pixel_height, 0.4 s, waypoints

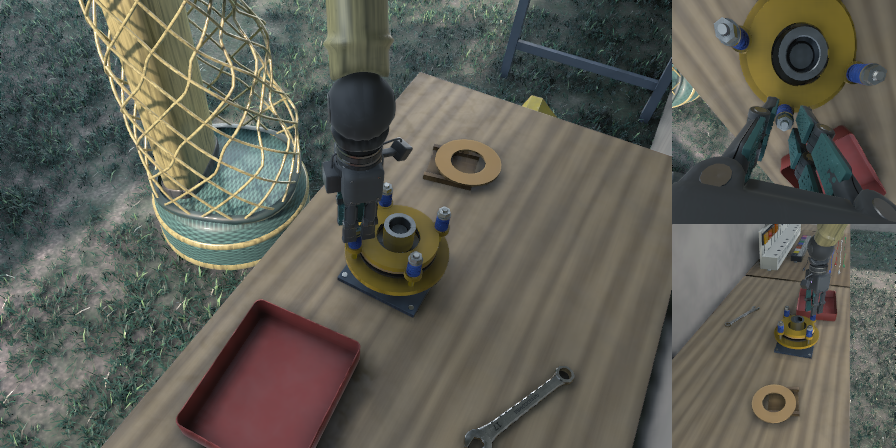R 30 665 553, 0 100 1, 21 1 -98, 25. Camera 815, 0 77 64, 100 0 0

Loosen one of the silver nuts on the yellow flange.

R355222150500609501500
